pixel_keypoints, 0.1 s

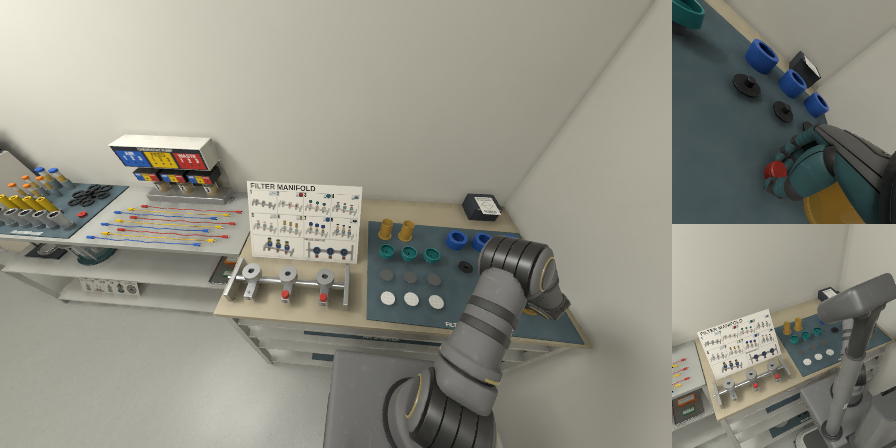R 564 252 761, 0 69 73, 47 -64 61, 20, tips 13 23 105, 18 56 106, 3 55 105. Base. Camera 1550, 0 -69 -73

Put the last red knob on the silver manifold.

R687579488666611495665603483t500504499i499498499m500500500 B500500500
